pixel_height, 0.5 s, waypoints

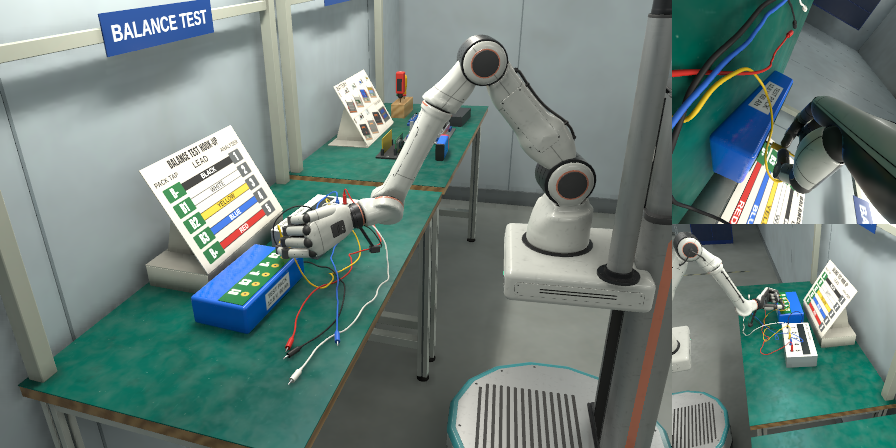R -177 641 1301, -92 20 33, -34 -1 -94, 0, tips 24 53 155, 26 78 157, 9 64 89, -14 61 79, -31 59 72. Base. Camera 756, -2 42 91, 100 5 0

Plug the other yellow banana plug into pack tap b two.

R278241118500500500501t503514493i503487493m500500500r500500499l501500501 B500500500
